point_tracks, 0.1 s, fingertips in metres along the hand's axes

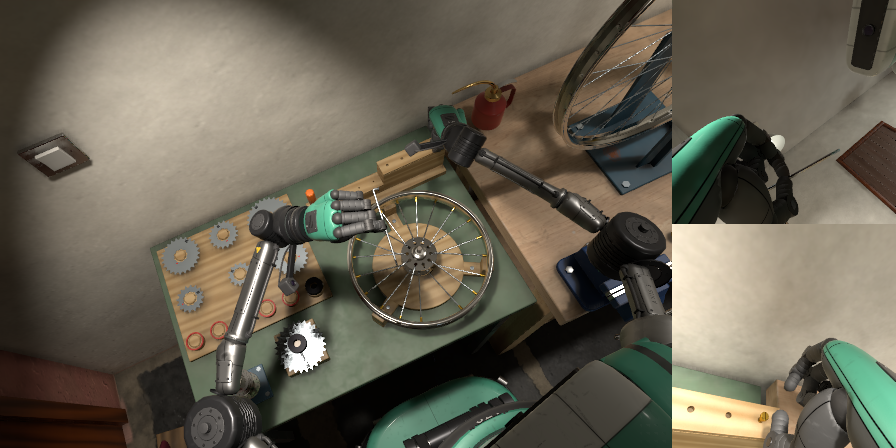R 229 -211 1182, 0 20 98, -11 -97 20, 11, tips 18 28 106, 17 65 108, 6 44 74, -10 41 66, -21 39 60. L 81 1 765, 100 -6 -2, 3 11 99, 0, tips 17 -38 106, 19 -51 108, 6 -44 65, -10 -43 57, -21 -41 52. Base. Camera 1181, -11 -39 -91
0: (442.1, 113.0, 1.065)
1: (432.4, 140.3, 1.179)
2: (430.4, 127.9, 1.186)
3 thumb: (0.018, 0.028, 0.106)
4 index: (0.017, 0.065, 0.108)
5 middle: (0.006, 0.044, 0.074)
6 ring: (-0.010, 0.041, 0.066)
7 little: (-0.021, 0.039, 0.060)
10: (309.6, 228.4, 0.767)
11: (387.2, 224.5, 0.775)
12: (388.2, 223.1, 0.755)
13 thumb: (0.017, -0.038, 0.106)
14 index: (0.019, -0.051, 0.108)
15 middle: (0.006, -0.044, 0.065)
16 ring: (-0.010, -0.043, 0.057)
17 little: (-0.021, -0.041, 0.052)
base: (0.000, 0.000, 0.000)

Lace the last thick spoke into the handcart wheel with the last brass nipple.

0: (436.7, 108.0, 1.085)
1: (432.1, 142.1, 1.192)
2: (431.1, 130.6, 1.203)
4 index: (0.017, 0.065, 0.107)
10: (309.5, 228.4, 0.767)
11: (387.1, 224.6, 0.775)
12: (388.1, 223.2, 0.755)
13 thumb: (0.018, -0.042, 0.105)
14 index: (0.020, -0.047, 0.106)
